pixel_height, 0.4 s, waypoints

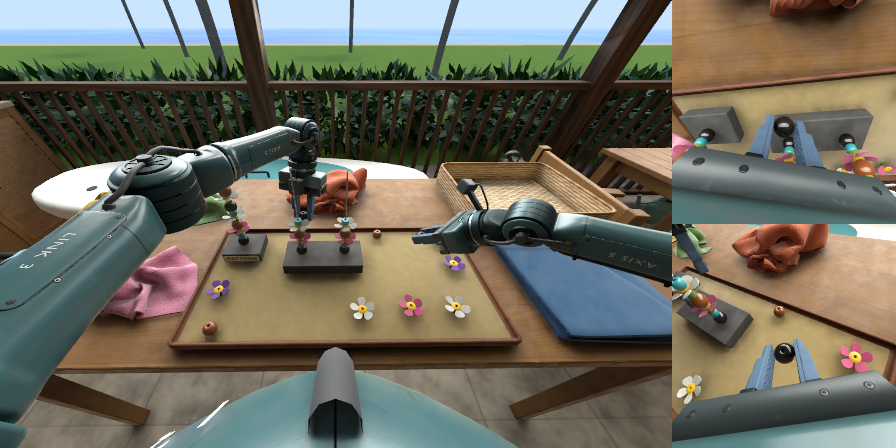R 208 378 387, -48 68 55, 76 0 65, 27. L -88 382 472, -6 98 -16, 95 0 -33, 27. Base. Head 0 41. Camera 483, 0 66 75, 100 0 0

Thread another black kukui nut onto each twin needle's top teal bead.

R408205194500500500498 L298188191500517500498
